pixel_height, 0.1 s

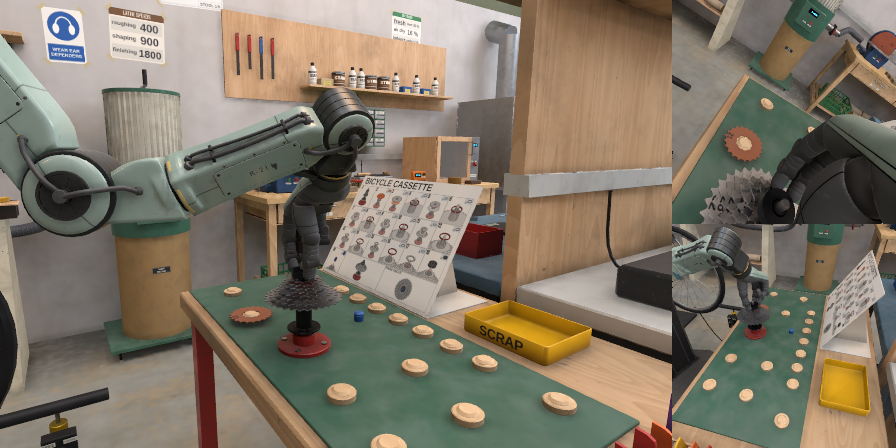R -53 196 696, 0 100 0, -35 0 94, 35, tips 20 30 149, 31 84 150, 8 83 150, -13 49 79. Base. Camera 340, 0 18 98, 100 0 0

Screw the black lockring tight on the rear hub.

R303265144500503500482t502522494i499487497m499488496r500500496 B500500500
